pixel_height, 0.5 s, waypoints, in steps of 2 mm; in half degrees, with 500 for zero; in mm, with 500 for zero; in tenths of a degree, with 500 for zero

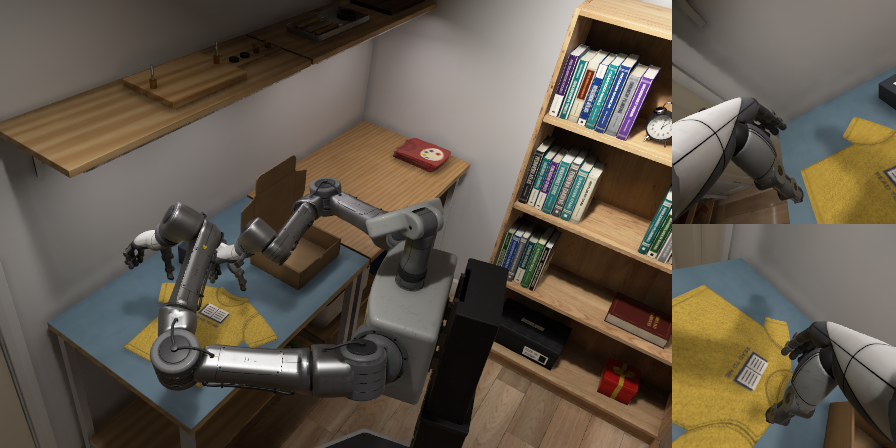R -194 1255 1325, 8 100 -4, -88 9 46, 85, tips 10 1 134, 24 101 136, 6 103 135, -11 102 131. L -370 1107 1209, 0 100 -1, 92 0 -40, 91, tips 10 3 135, 24 -105 137, 6 -104 135, -11 -104 131. Base. Camera 2161, 6 60 80, 99 -10 0

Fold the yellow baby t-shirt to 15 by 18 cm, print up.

R217281443502500504477t501513500i500498501m500492500r500494500 L145290495501507500481t501490499i500510499m500510500r500509500 B500500500
